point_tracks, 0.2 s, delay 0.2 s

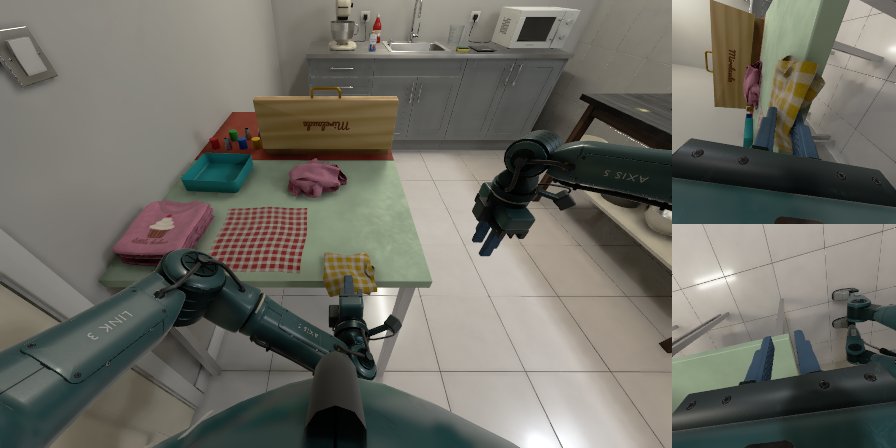R 310 42 550, 0 73 68, -1 68 -73, 28. L 30 147 628, 0 -48 88, 0 88 48, 20. Base. Head 0 43. Camera 1348, 0 -73 -68
0: (506.7, 197.8, 0.468)
1: (476.9, 234.8, 0.568)
2: (486.1, 251.8, 0.532)
10: (349.9, 325.0, 0.523)
11: (347.1, 290.1, 0.638)
12: (347.4, 277.5, 0.619)
base: (0.000, 0.000, 0.000)
head: (-0.001, 0.752)

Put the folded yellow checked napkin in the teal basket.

10: (349.9, 324.2, 0.523)
11: (347.1, 287.5, 0.634)
12: (347.4, 278.7, 0.621)
